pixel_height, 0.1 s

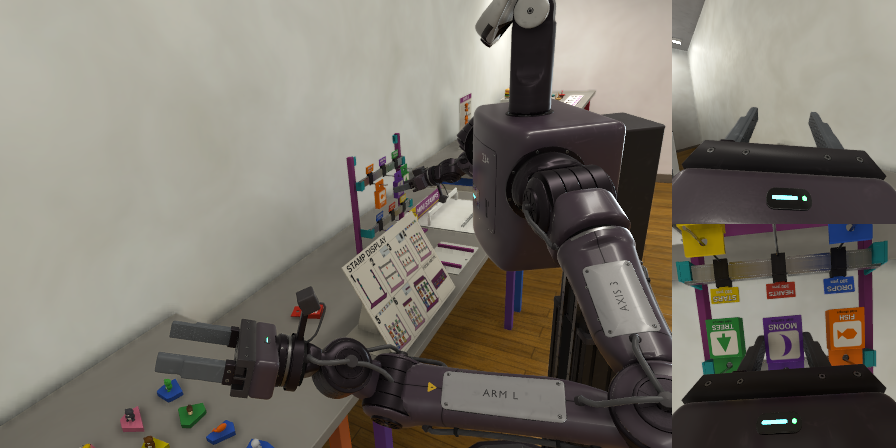R 178 544 1572, -77 36 52, -56 0 -83, 52. L -230 318 434, -92 -37 -11, -18 17 97, 74. Base. Camera 800, -4 39 92, 99 11 0

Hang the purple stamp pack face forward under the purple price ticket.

R396186255500500500499 L174344483 B500500500
